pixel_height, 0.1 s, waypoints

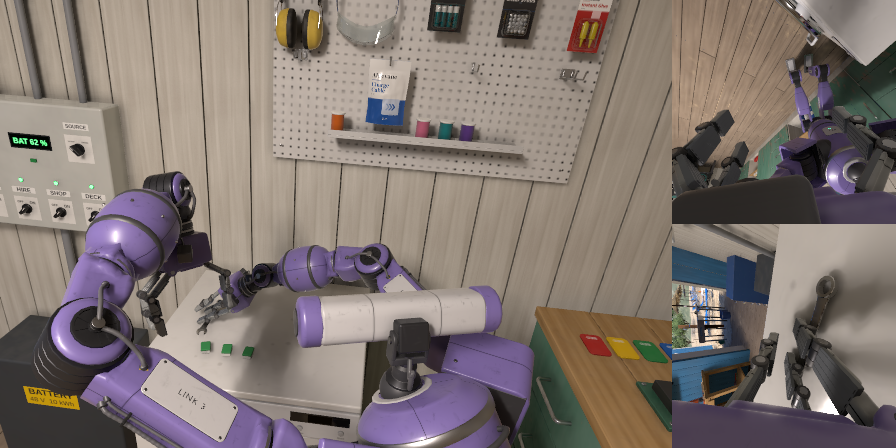R -349 819 1134, -79 61 11, 61 79 -8, 18. L -238 535 712, 22 94 -26, 78 -1 63, 128. Camera 845, 3 41 91, 100 -6 0

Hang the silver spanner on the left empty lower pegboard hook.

R214310025499498492501 L194318311
